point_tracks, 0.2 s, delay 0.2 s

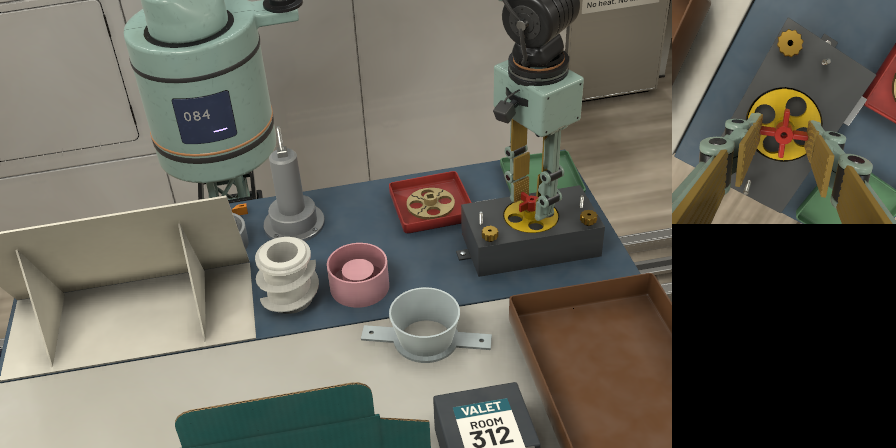R 331 -47 1485, 10 77 63, -51 -50 70, 50. Camera 1037, -10 -77 -63
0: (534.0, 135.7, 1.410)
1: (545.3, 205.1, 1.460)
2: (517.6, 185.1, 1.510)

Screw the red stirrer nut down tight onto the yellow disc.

0: (533.9, 136.6, 1.410)
1: (531.7, 207.2, 1.462)
2: (530.5, 184.8, 1.508)
